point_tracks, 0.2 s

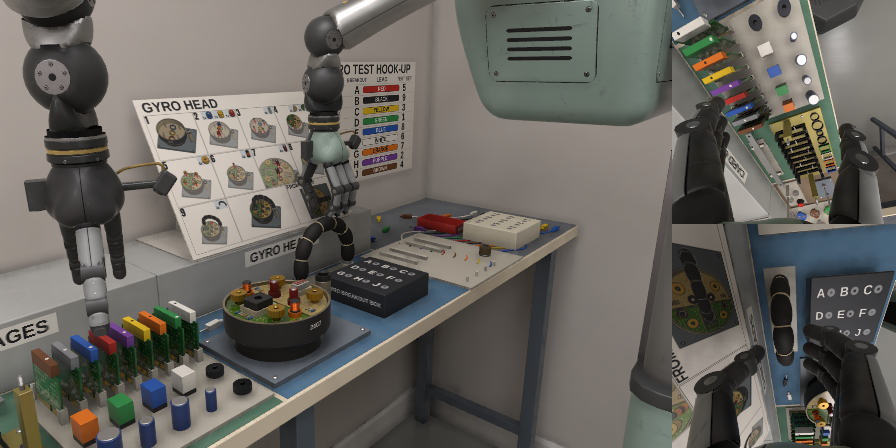R -21 -36 1086, 1 96 28, 75 18 -63, 44, tips 0 -32 145, 23 30 147, 0 30 147, -23 30 147. L -265 76 620, 1 96 29, 38 26 -89, 126, tips 0 75 145, 23 -73 147, 0 -74 147, -23 -74 147. Base. Camera 427, 0 -96 -28
0: (323.2, 143.1, 1.052)
1: (312.3, 201.9, 1.106)
2: (336.5, 207.0, 1.065)
3: (0.000, -0.032, 0.145)
4: (0.023, 0.030, 0.147)
5: (0.000, 0.030, 0.147)
6: (-0.023, 0.030, 0.147)
10: (82.4, 185.8, 0.585)
11: (98.0, 317.7, 0.555)
12: (98.0, 268.5, 0.684)
13: (0.000, 0.075, 0.145)
14: (0.023, -0.073, 0.147)
15: (0.000, -0.074, 0.147)
16: (-0.023, -0.074, 0.147)
base: (0.000, 0.000, 0.000)

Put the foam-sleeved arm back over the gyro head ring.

0: (323.6, 152.4, 1.057)
1: (312.7, 210.5, 1.111)
2: (336.7, 215.9, 1.070)
3: (0.000, -0.031, 0.145)
5: (0.000, 0.031, 0.147)
10: (82.4, 185.6, 0.586)
11: (97.9, 317.3, 0.556)
12: (98.0, 268.3, 0.685)
13: (0.000, 0.075, 0.146)
16: (-0.023, -0.073, 0.147)
